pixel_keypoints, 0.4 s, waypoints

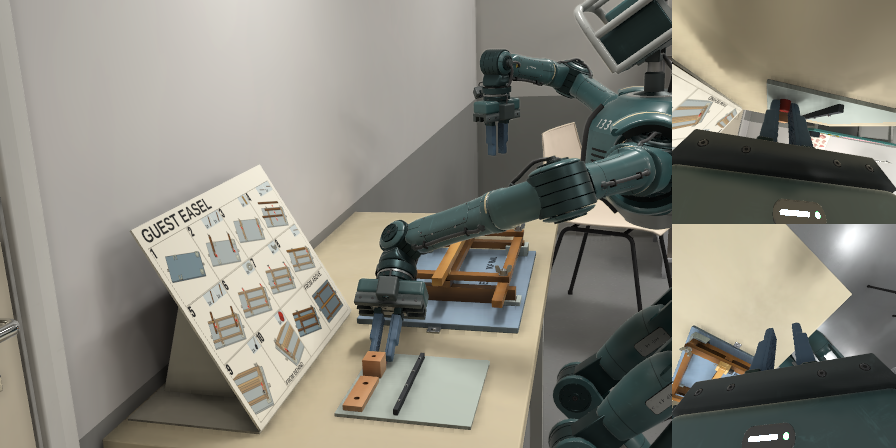R 393 -182 1948, 7 96 26, 84 -20 51, 24. L 72 201 1255, -20 81 -55, 95 3 -31, 14. Base. Camera 1323, -6 -96 -26

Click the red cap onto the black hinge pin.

R658320487657396489659394486 L556543491550640493537639490
